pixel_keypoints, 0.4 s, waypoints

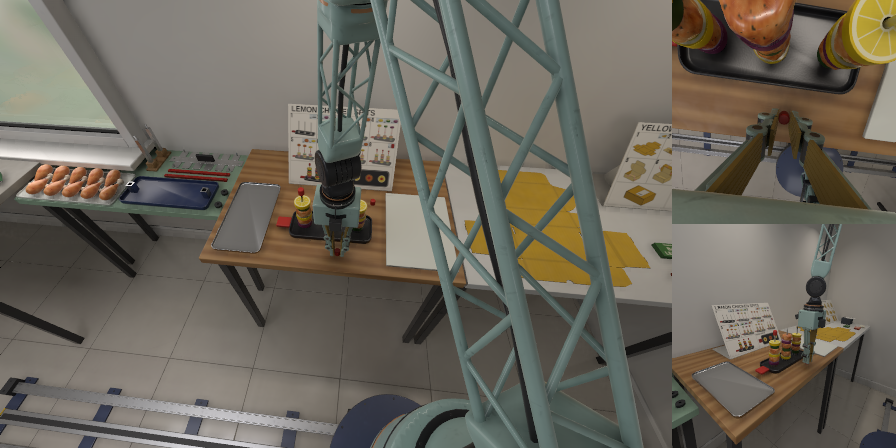R 4 79 888, 0 63 78, 99 8 -7, 19. Camera 786, 0 -63 -78

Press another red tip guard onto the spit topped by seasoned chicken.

R498441399493485410503487411
